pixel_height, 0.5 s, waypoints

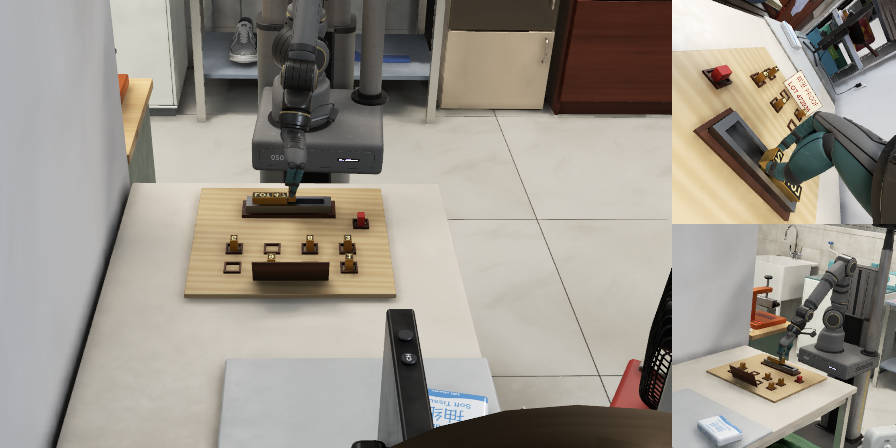R -62 935 1558, -14 99 -1, 3 -1 -100, 8, tips 13 23 104, 14 50 106, 6 37 53. Camera 1000, 1 55 84, 100 -3 0

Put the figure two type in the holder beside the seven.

R290194050500500500492t501510498i501489496m500500501
